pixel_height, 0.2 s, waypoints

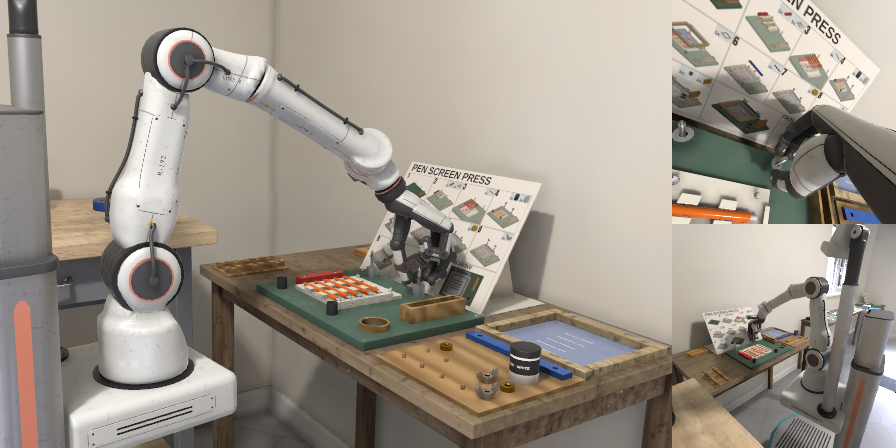R 185 399 1464, 0 100 0, 95 0 32, 30, tips 22 40 177, 34 92 178, 9 92 178, -14 57 91, -31 56 81. Base. Camera 455, 1 20 98, 100 -3 0

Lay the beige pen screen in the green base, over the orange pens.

R413256097500500500501t500500500i500500500m500500500r500500503l500500503
